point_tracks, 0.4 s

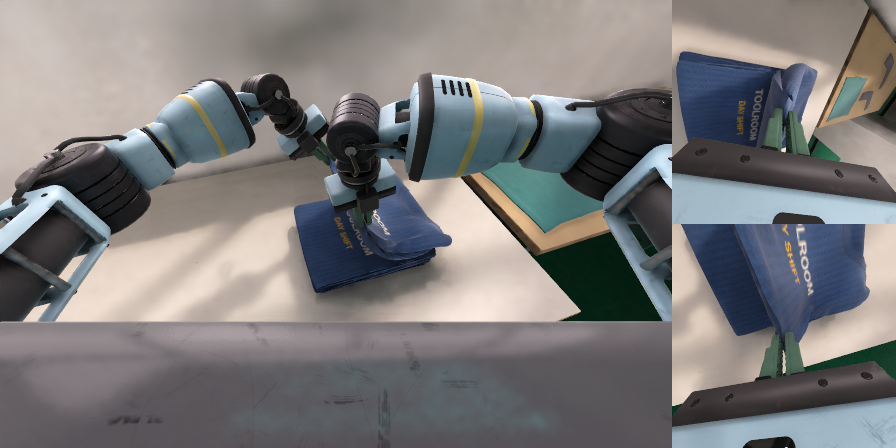R 55 -10 521, 14 57 81, 94 -32 6, 6. L -18 -163 642, 55 37 75, 78 -56 -30, 7. Base. Head 0 52. Camera 1431, 0 -62 -79
0: (358.3, 175.0, 0.424)
1: (356.5, 220.3, 0.520)
2: (368.8, 216.0, 0.522)
10: (295.6, 125.3, 0.552)
11: (332.0, 153.4, 0.638)
12: (323.6, 160.3, 0.646)
base: (0.000, 0.000, 0.000)
head: (0.000, 0.908)

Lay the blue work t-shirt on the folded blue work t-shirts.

0: (338.7, 190.5, 0.436)
1: (344.1, 230.7, 0.533)
2: (356.5, 225.9, 0.533)
10: (285.1, 137.9, 0.566)
11: (322.9, 163.1, 0.651)
12: (314.9, 169.8, 0.659)
